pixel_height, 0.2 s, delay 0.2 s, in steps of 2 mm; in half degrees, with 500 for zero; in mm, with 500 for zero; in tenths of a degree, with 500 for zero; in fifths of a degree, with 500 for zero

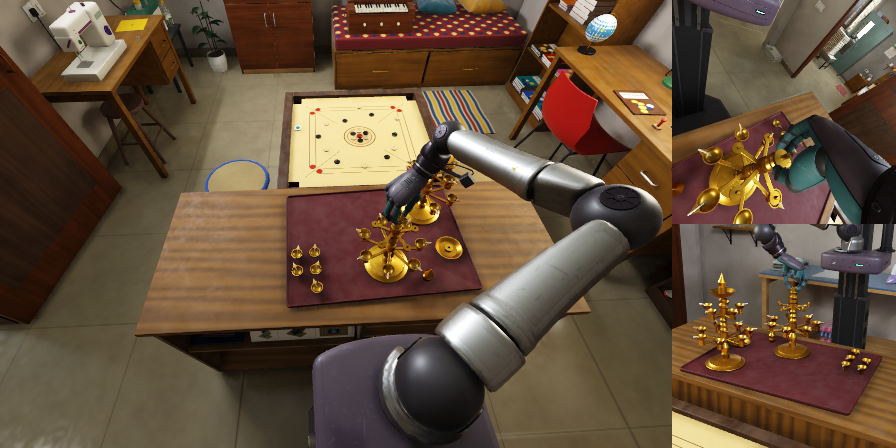R 175 654 492, 0 100 0, -85 0 -53, 20, tips 14 29 124, 24 64 125, 5 64 124, -10 43 56, -22 42 51. Base. Head -6 54. Camera 1717, 0 81 58, 100 0 0

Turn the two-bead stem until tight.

R399215532500613500485t503520493i498490497m500490496r500500500l500500500 E500500
